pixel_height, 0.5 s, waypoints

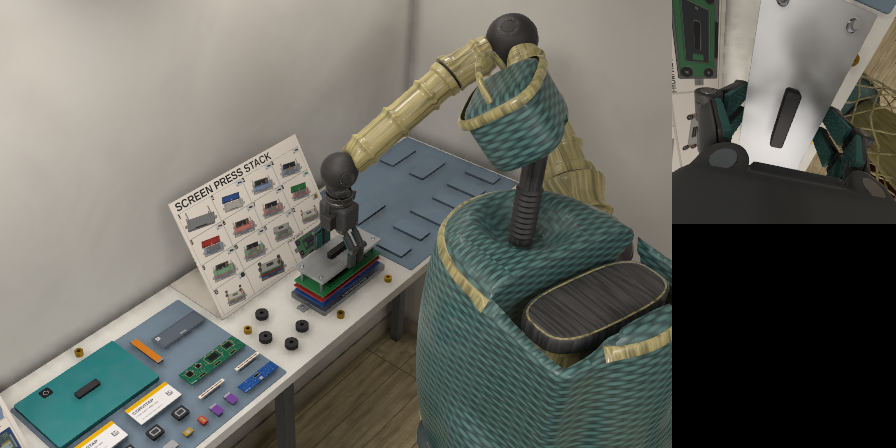R 17 1213 1534, 0 100 0, 76 0 -65, 92. Base. Camera 1306, 1 59 81, 100 -1 0

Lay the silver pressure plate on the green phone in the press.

R337257073500500500488 B500500500
